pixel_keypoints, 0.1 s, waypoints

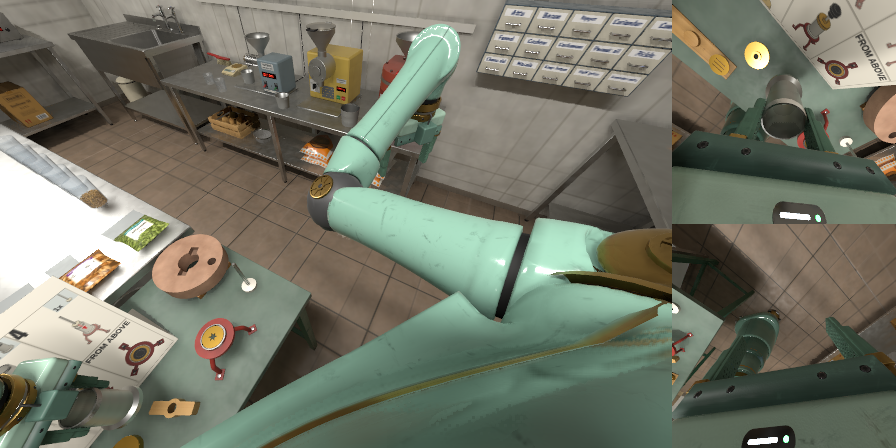R 162 -145 537, 0 62 79, 90 -34 27, 110. L -417 309 377, 0 62 78, -11 -78 62, 51. Base. Camera 683, 0 -62 -79

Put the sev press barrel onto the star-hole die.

R580334501543420501587398501 L215709572291690548273756564 B500500500
